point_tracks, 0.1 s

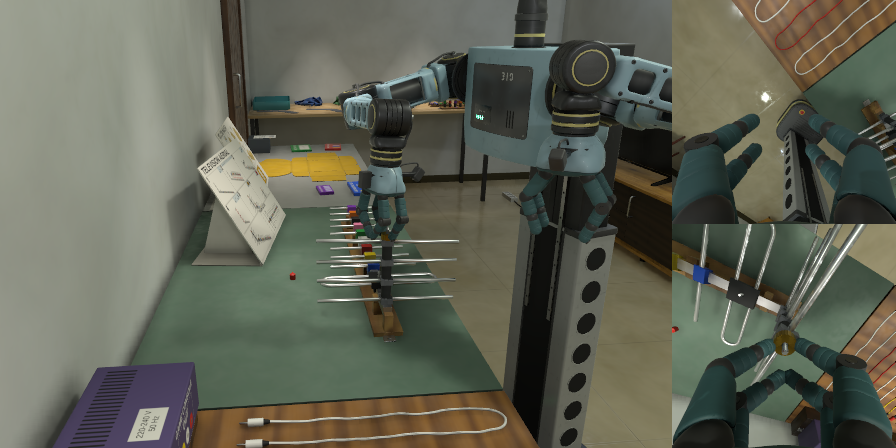R 84 17 1067, -6 96 28, 50 28 -82, 17, tips 18 -15 130, 19 18 131, -19 6 127, -19 -4 126. L 327 2 791, 3 94 33, -82 -16 55, 50, tips 19 33 131, 19 -33 131, -19 -33 131, -19 33 131. Base. Camera 579, -1 -94 -33
0: (383.5, 170.6, 1.033)
1: (373.0, 228.9, 1.082)
2: (383.7, 234.3, 1.052)
3: (0.018, -0.015, 0.130)
4: (0.019, 0.018, 0.131)
5: (-0.019, 0.006, 0.127)
6: (-0.019, -0.004, 0.126)
10: (571.7, 141.8, 0.752)
11: (537.7, 220.8, 0.810)
12: (588.7, 228.8, 0.772)
13: (0.019, 0.033, 0.131)
14: (0.019, -0.033, 0.131)
15: (-0.019, -0.033, 0.131)
16: (-0.019, 0.033, 0.131)
base: (0.000, 0.000, 0.000)

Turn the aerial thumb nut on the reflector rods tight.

0: (383.5, 170.4, 1.033)
1: (375.2, 229.7, 1.076)
2: (381.6, 233.0, 1.058)
3: (0.019, -0.001, 0.125)
4: (0.018, -0.004, 0.120)
5: (-0.019, -0.007, 0.120)
6: (-0.019, 0.008, 0.119)
10: (572.0, 140.9, 0.752)
11: (538.1, 219.7, 0.811)
12: (587.0, 227.9, 0.773)
13: (0.019, 0.031, 0.131)
14: (0.019, -0.030, 0.131)
15: (-0.019, -0.030, 0.131)
16: (-0.019, 0.030, 0.131)
